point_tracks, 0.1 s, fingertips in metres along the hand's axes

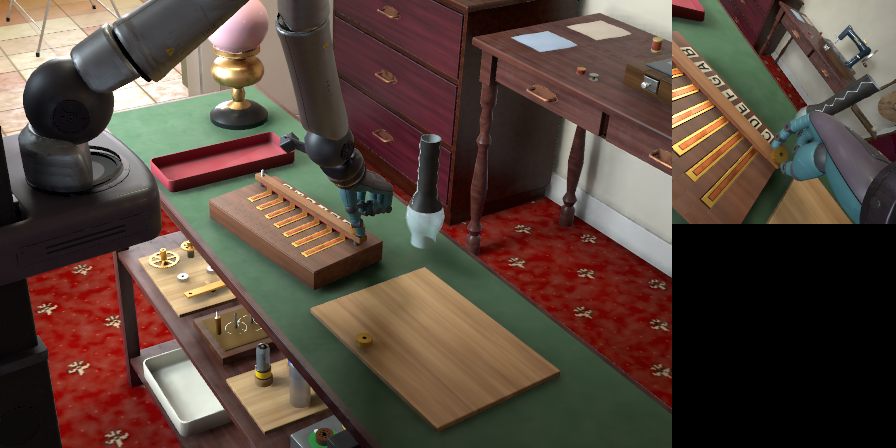R 39 1 1681, -1 86 51, 57 -41 71, 0, tips 1 35 124, 29 57 125, 6 44 73, -10 41 65, -21 40 59. Base. Camera 940, 2 -86 -51
0: (359.3, 162.7, 1.620)
1: (354.3, 226.2, 1.674)
2: (360.6, 221.5, 1.688)
3 thumb: (0.001, 0.035, 0.124)
4 index: (0.029, 0.057, 0.125)
5 middle: (0.006, 0.044, 0.073)
6 ring: (-0.010, 0.041, 0.065)
7 little: (-0.021, 0.040, 0.059)
base: (0.000, 0.000, 0.000)

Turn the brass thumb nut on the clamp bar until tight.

0: (359.2, 162.7, 1.620)
1: (354.2, 226.1, 1.674)
2: (360.5, 221.4, 1.688)
3 thumb: (0.011, 0.041, 0.124)
4 index: (0.025, 0.050, 0.123)
